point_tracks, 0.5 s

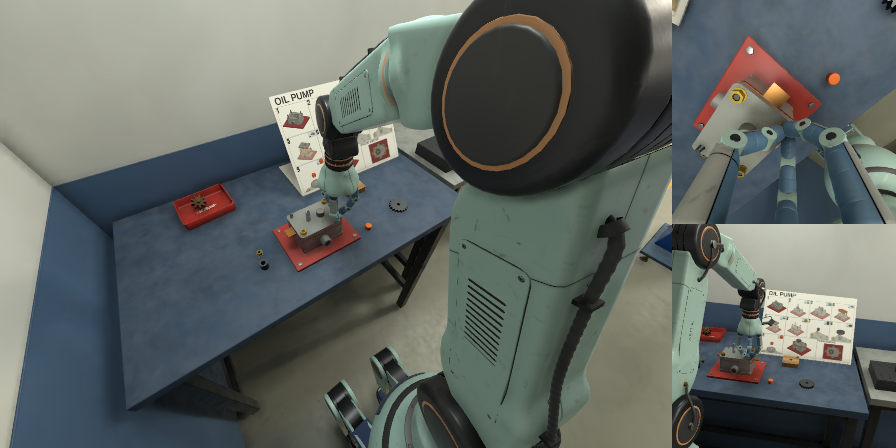R 4 -30 630, -1 65 76, 70 55 -46, 2, tips 0 -7 143, 10 1 144, -5 9 144. Camera 554, 0 -65 -76
0: (337.5, 173.7, 0.539)
1: (333.6, 209.1, 0.635)
2: (339.7, 213.6, 0.624)
3: (0.000, -0.007, 0.143)
4: (0.010, 0.001, 0.144)
5: (-0.005, 0.009, 0.144)

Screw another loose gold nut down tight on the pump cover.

0: (337.2, 170.2, 0.533)
1: (328.4, 208.3, 0.624)
2: (344.9, 209.3, 0.622)
3: (0.000, -0.018, 0.146)
4: (0.016, 0.010, 0.147)
5: (-0.017, 0.009, 0.147)
